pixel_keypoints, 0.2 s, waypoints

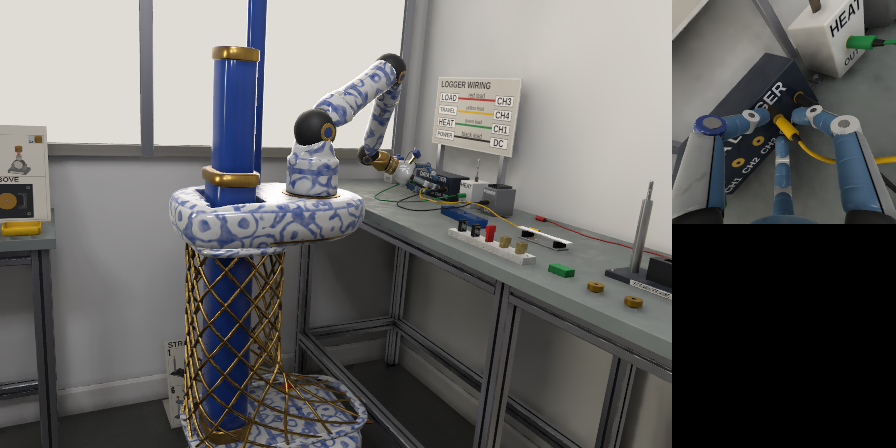R 334 -133 1912, 90 40 18, -35 90 -24, 32, tips 0 -27 144, 20 8 145, -22 10 145. Base. Camera 1190, 7 -97 -23

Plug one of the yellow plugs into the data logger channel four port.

R566420501599429501593453500t500482504i502502501m501500501 B500500500
